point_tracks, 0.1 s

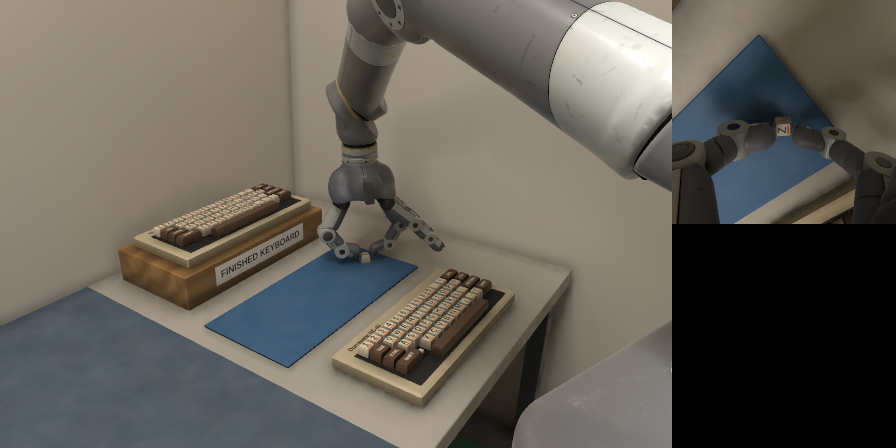R 52 52 1050, 7 91 42, 98 -14 14, 15, tips 0 -20 158, 30 125 157, 0 18 160, -30 124 157. Camera 497, 0 -91 -41
0: (360.8, 189.7, 1.000)
1: (354.6, 253.6, 1.048)
2: (373.6, 250.8, 1.053)
3: (0.000, -0.020, 0.158)
4: (0.030, 0.125, 0.157)
5: (0.000, 0.018, 0.160)
6: (-0.030, 0.124, 0.157)

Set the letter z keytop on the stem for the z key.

0: (360.7, 191.4, 1.001)
1: (354.4, 255.1, 1.049)
2: (373.4, 252.3, 1.054)
3: (0.000, -0.021, 0.158)
4: (0.030, 0.124, 0.157)
